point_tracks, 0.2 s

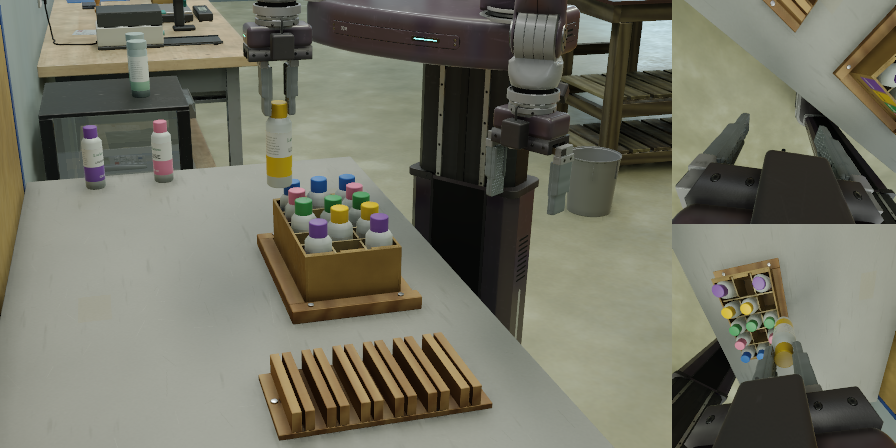R -87 -178 1344, -1 93 38, -97 9 -24, 26. L 266 -41 1254, 0 93 37, -68 -27 68, 94. Base. Camera 625, 0 -93 -37
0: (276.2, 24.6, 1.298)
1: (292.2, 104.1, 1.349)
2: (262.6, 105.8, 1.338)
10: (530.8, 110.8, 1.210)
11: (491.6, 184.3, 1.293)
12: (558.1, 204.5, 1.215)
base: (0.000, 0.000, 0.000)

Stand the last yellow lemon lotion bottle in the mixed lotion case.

0: (298.2, 30.9, 1.276)
1: (311.2, 111.8, 1.325)
2: (287.6, 113.4, 1.316)
10: (530.9, 111.2, 1.210)
11: (491.7, 184.6, 1.293)
12: (558.1, 204.8, 1.215)
